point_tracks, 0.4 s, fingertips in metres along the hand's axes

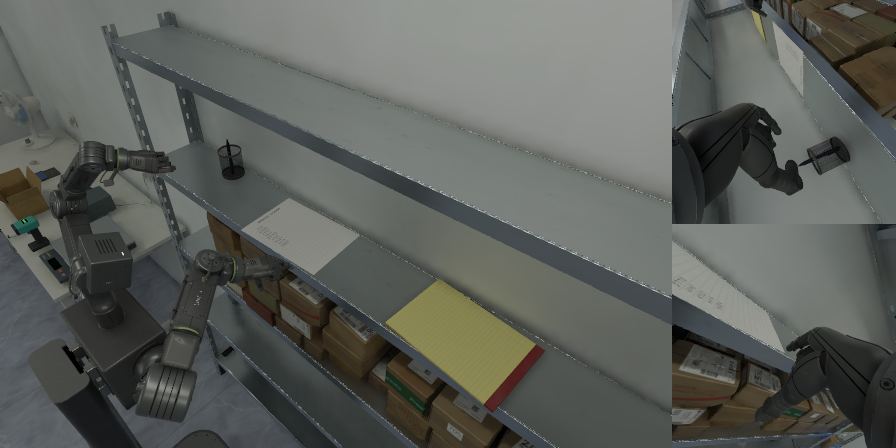R -159 142 1140, 40 57 71, 82 -57 -1, 61, tips 13 -11 103, 13 89 104, 5 37 62, -9 33 56, -18 33 50. L -515 -181 1311, 38 -19 90, -91 -26 32, 26, tips 13 -13 91, 13 -66 91, 5 -37 62, -9 -34 56, -18 -33 50. Camera 2298, -1 -77 -64
0: (250.4, 252.8, 1.055)
1: (262.6, 285.2, 1.140)
2: (287.5, 267.8, 1.140)
3 thumb: (0.013, -0.011, 0.103)
4 index: (0.013, 0.089, 0.104)
5 middle: (0.005, 0.037, 0.062)
6 ring: (-0.009, 0.033, 0.056)
7 little: (-0.018, 0.033, 0.050)
10: (134.7, 166.8, 1.203)
11: (160.4, 162.2, 1.319)
12: (172.1, 165.5, 1.304)
13 thumb: (0.013, -0.013, 0.091)
14 index: (0.013, -0.066, 0.091)
15 middle: (0.005, -0.037, 0.062)
16 ring: (-0.009, -0.034, 0.056)
17 little: (-0.018, -0.033, 0.050)

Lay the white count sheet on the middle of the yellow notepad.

0: (250.3, 252.9, 1.054)
1: (262.5, 285.2, 1.140)
2: (287.5, 267.9, 1.139)
3 thumb: (0.013, -0.010, 0.103)
5 middle: (0.005, 0.037, 0.063)
6 ring: (-0.009, 0.034, 0.056)
7 little: (-0.017, 0.033, 0.051)
10: (138.8, 178.3, 1.228)
11: (163.6, 172.8, 1.344)
12: (175.2, 176.1, 1.329)
13 thumb: (0.013, -0.012, 0.091)
16 ring: (-0.009, -0.034, 0.055)
17 little: (-0.018, -0.033, 0.049)
